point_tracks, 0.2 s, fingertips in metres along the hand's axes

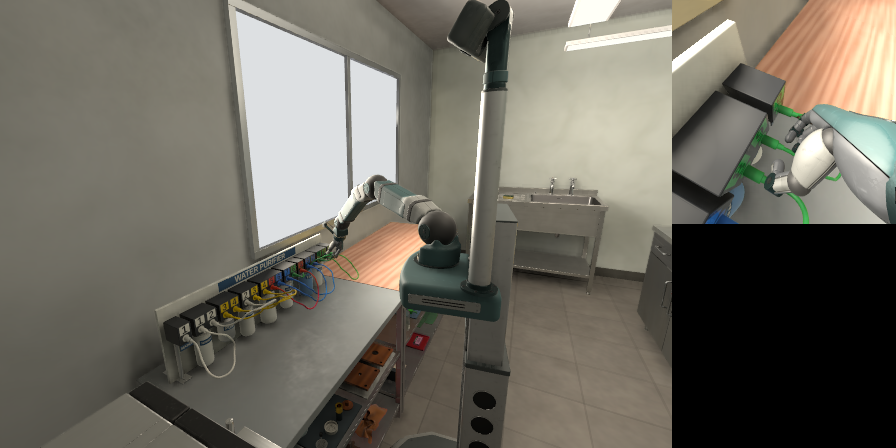R -39 183 1671, -54 84 7, 47 23 85, 19, tips 17 23 107, 17 71 107, 6 43 74. Base. Camera 768, -4 -97 -25
0: (340.1, 238.7, 1.663)
1: (325.9, 257.1, 1.655)
2: (329.5, 258.1, 1.688)
3 thumb: (0.017, 0.023, 0.107)
4 index: (0.017, 0.071, 0.107)
5 middle: (0.006, 0.043, 0.074)
base: (0.000, 0.000, 0.000)

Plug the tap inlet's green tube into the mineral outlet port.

0: (344.5, 232.8, 1.649)
1: (329.8, 251.2, 1.642)
2: (333.8, 252.4, 1.677)
4 index: (0.015, 0.078, 0.107)
5 middle: (0.007, 0.044, 0.075)
base: (0.000, 0.000, -0.003)
